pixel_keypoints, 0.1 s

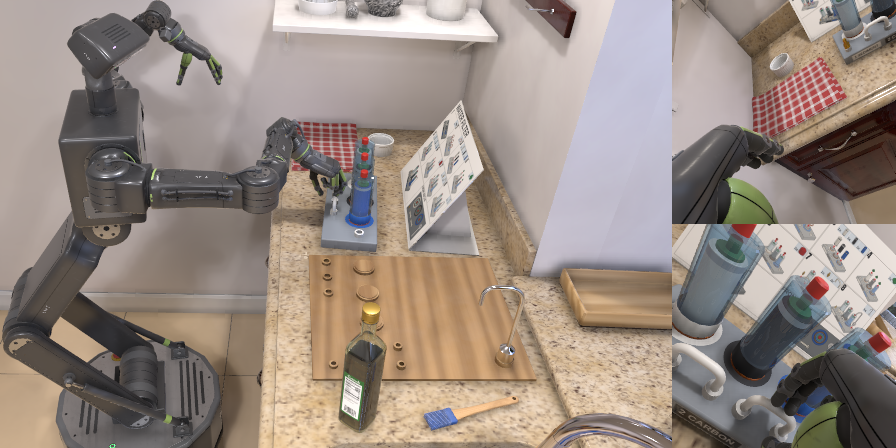R -21 -92 1775, 8 82 57, 100 -5 -7, 27, tips 16 26 124, 24 67 125, 6 67 124, -10 40 66, -22 39 60. L -418 -436 1939, -6 82 56, -97 8 -22, 96, tips 15 12 123, 21 -106 124, 4 -106 125, -13 -107 122, -28 -104 102. Base. Camera 1022, 7 -82 -57

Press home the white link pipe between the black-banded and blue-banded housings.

R488397503481454503501453502t500500500i500499500m500500501r500500500l500500500 L361228500 B500500500
